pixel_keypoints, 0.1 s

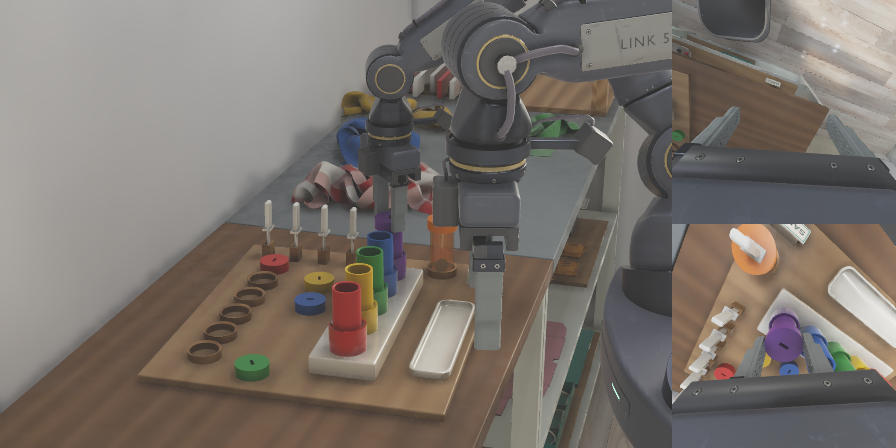R 81 -10 1683, 2 93 38, 40 34 -85, 46. L 129 69 977, 3 93 38, -7 38 -92, 110. Base. Camera 758, -2 -93 -37

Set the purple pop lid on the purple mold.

R552376500540476504565504495 L649423500649668500642570500 B500500500
